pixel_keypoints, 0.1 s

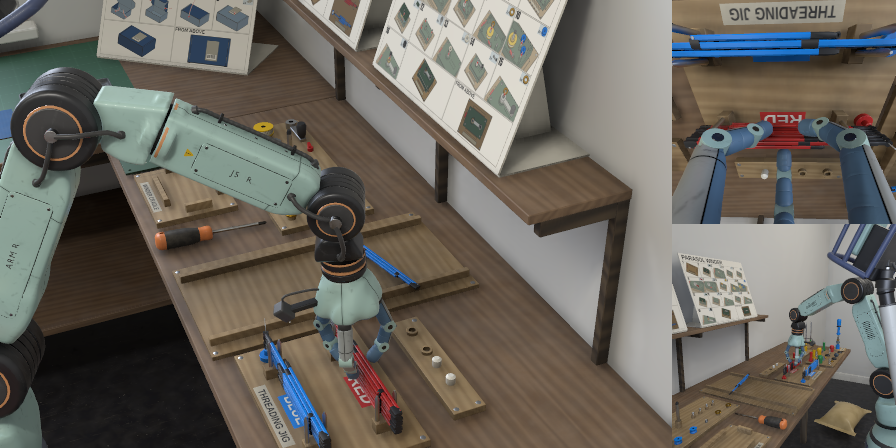R 27 187 1379, 10 84 53, 16 -54 83, 34, tips 0 -23 146, 23 13 147, -22 13 147. Base. Camera 952, -4 -85 -53

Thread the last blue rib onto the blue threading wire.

R510588497515710498521675496t500500500i498499500m501500500 B500500500
